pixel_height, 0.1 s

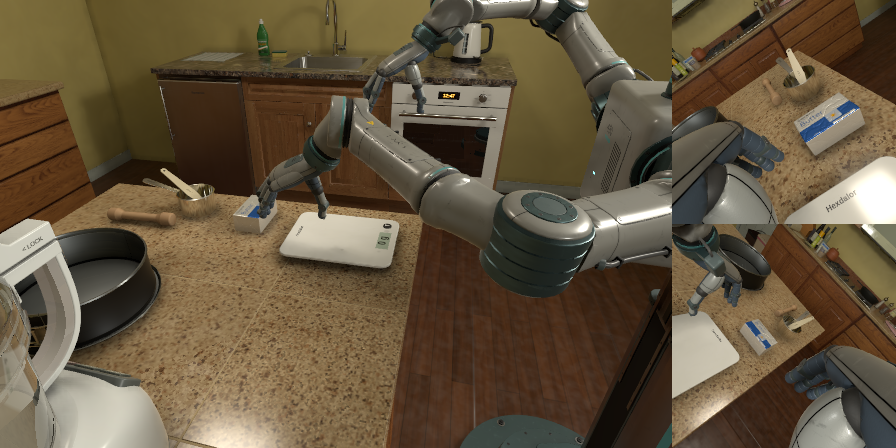R 118 257 906, 0 100 0, -100 0 -5, 93, tips 15 -10 122, 21 103 119, 4 105 123, -13 105 119, -28 101 98. L -88 390 709, -1 99 13, 97 4 -22, 91, tips 15 6 122, 21 -100 120, 4 -101 123, -13 -101 120, -28 -98 100. Camera 482, -1 51 86, 100 2 0

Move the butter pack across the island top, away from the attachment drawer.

R394107226500500500500 L279199092497500505501i500500500m500499500r500501500l500499500
